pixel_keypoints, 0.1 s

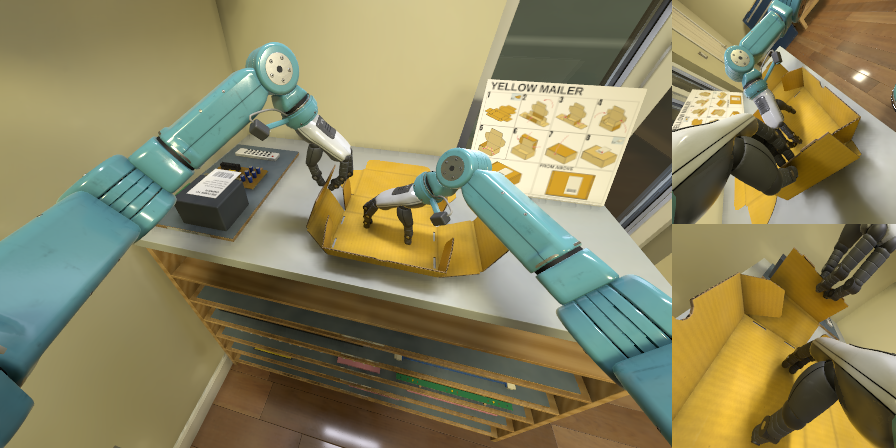R 119 15 600, -1 72 69, -84 -39 39, 88, tips 15 -7 124, 21 96 126, 4 97 125. L -19 -88 535, -11 62 78, -99 -16 -2, 9, tips 15 -36 122, 22 -58 124, 4 -61 125. Base. Head 14 43. Camera 1315, 0 -73 -68

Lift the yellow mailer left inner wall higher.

R558455519568527520532504510t500504501i500500500m500500501 L486337479474417484496421482t500514502i499490501m500492500 B500500500
